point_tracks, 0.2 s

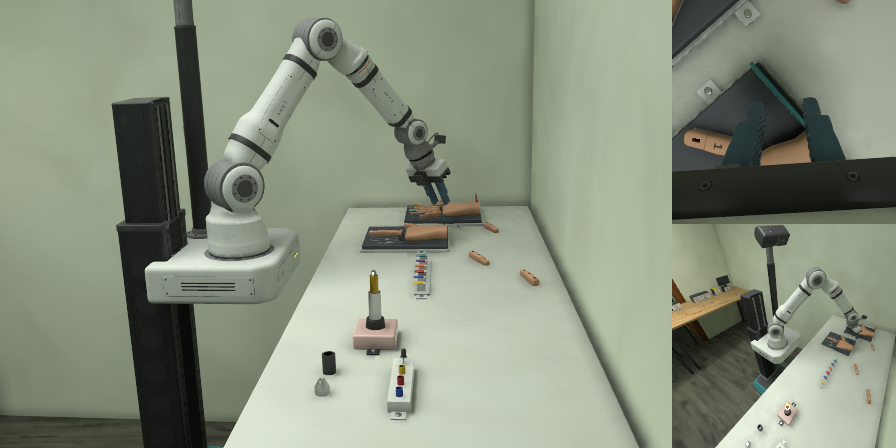R 290 -68 2115, 41 79 45, 70 5 -71, 30. Base. Camera 581, -4 -97 -25
0: (423.6, 162.8, 2.060)
1: (431.8, 198.2, 2.132)
2: (446.0, 198.7, 2.097)
base: (0.000, 0.000, 0.000)

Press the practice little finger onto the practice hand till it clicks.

0: (433.2, 162.4, 2.062)
1: (438.1, 198.7, 2.134)
2: (454.0, 198.3, 2.105)
base: (0.000, 0.000, -0.001)
